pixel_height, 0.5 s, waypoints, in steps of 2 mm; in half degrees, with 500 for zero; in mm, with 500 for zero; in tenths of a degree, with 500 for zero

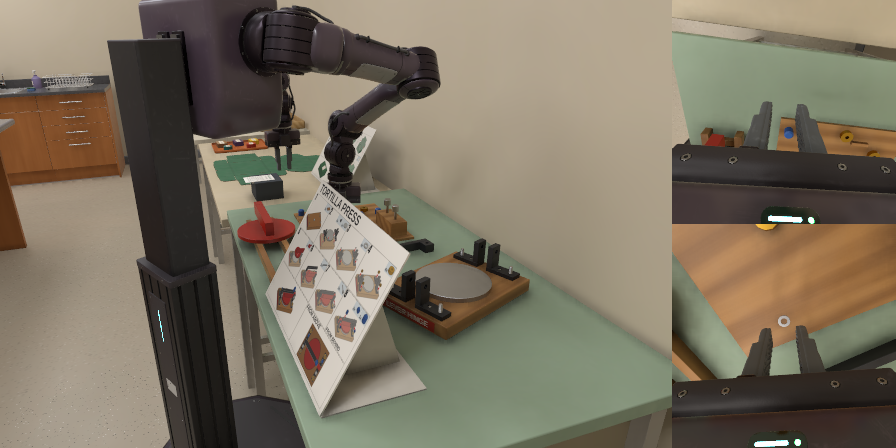R 2 515 1291, 0 100 0, 100 0 -5, 25. L -186 426 1624, 0 100 0, 94 0 34, 25. Base. Camera 1396, -1 37 93, 100 2 0

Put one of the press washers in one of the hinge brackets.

R340238419 L283165485500500500500 B500500500
